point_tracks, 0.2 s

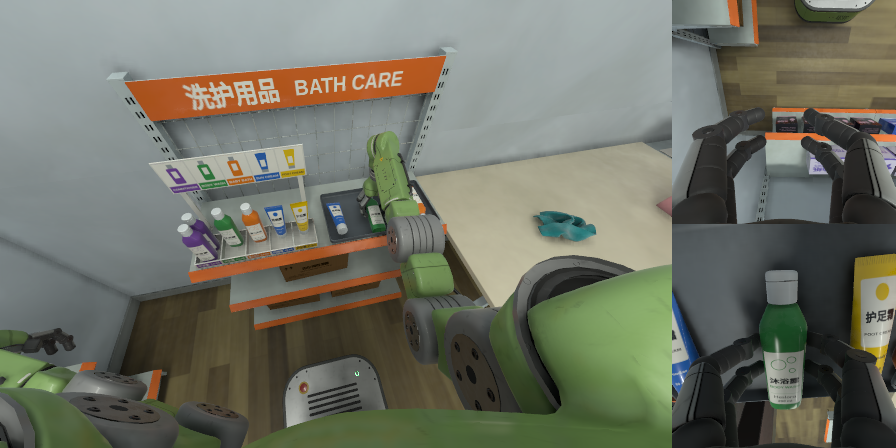R 139 -51 831, 1 67 74, 99 -11 8, 43, tips 18 -30 146, 18 30 146, -18 30 146, -18 -30 146. L -635 312 501, 0 59 81, 21 79 -58, 42, tips 19 29 146, 18 -29 147, -18 -29 146, -18 29 147. Base. Camera 665, 0 -59 -80
0: (376.6, 183.3, 0.742)
1: (364.2, 210.2, 0.828)
2: (380.9, 208.4, 0.834)
3: (0.018, -0.030, 0.146)
4: (0.018, 0.030, 0.146)
5: (-0.018, 0.030, 0.146)
6: (-0.018, -0.030, 0.146)
10: (-17.0, 356.6, 0.404)
11: (43.3, 379.2, 0.483)
12: (58.1, 347.1, 0.519)
13: (0.019, 0.029, 0.146)
14: (0.018, -0.029, 0.147)
15: (-0.018, -0.029, 0.146)
16: (-0.018, 0.029, 0.147)
base: (0.000, 0.000, 0.000)

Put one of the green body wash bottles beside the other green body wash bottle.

0: (377.0, 181.5, 0.736)
1: (366.6, 208.6, 0.823)
2: (379.2, 207.2, 0.827)
3: (0.018, -0.013, 0.142)
4: (0.018, 0.005, 0.139)
5: (-0.018, 0.005, 0.139)
6: (-0.018, -0.005, 0.139)
10: (-17.1, 356.7, 0.404)
11: (43.3, 379.3, 0.483)
12: (58.1, 347.1, 0.519)
14: (0.018, -0.030, 0.147)
